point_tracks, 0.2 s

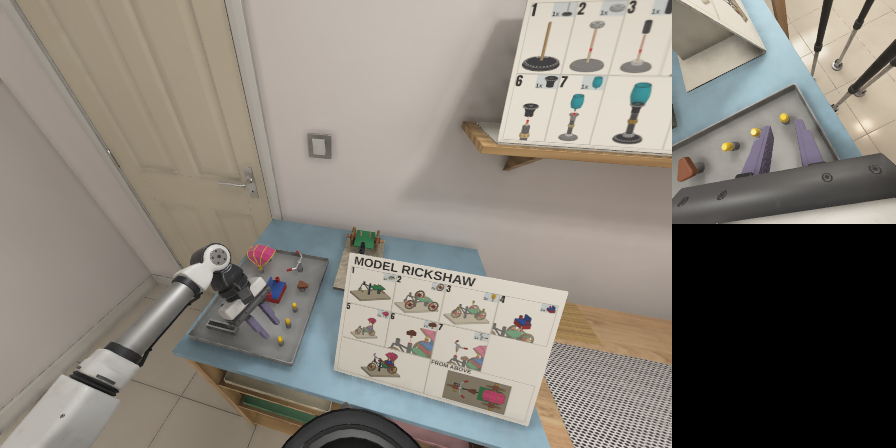R -169 262 570, 50 81 30, -48 54 -69, 29. Base. Head 9 38. Camera 626, 0 -79 -62
0: (238.9, 292.0, 0.535)
1: (274.9, 317.9, 0.587)
2: (261.7, 334.6, 0.553)
base: (0.000, 0.000, 0.000)
head: (0.156, 0.663)

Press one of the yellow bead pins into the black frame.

0: (246.3, 300.0, 0.543)
1: (281.1, 325.2, 0.595)
2: (268.4, 342.0, 0.561)
